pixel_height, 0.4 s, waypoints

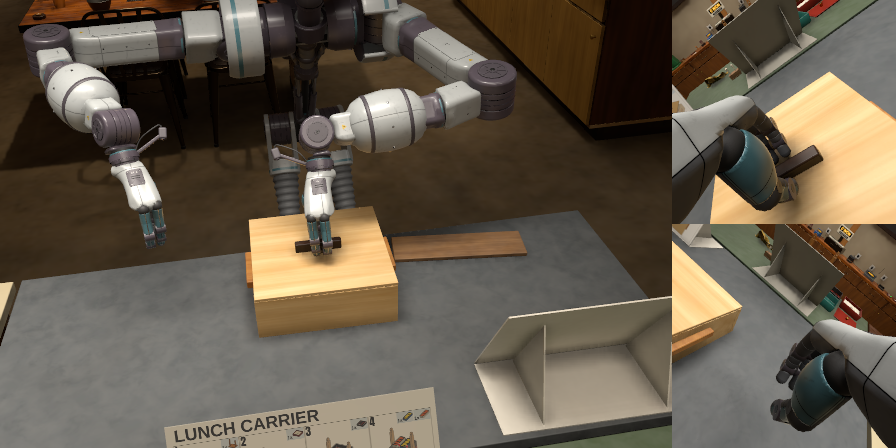R -452 921 1342, 0 100 0, 39 0 -92, 24, tips 21 35 153, 30 80 155, 6 80 154. L -85 990 1384, 0 100 0, -14 0 99, 32, tips 21 -32 153, 30 -84 154, 6 -84 154. Base. Camera 1125, -2 56 83, 100 4 0

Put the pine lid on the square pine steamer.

R153233204t500501500i500500500m500501500 L318221192500500500499t500500500i500501500m500500500
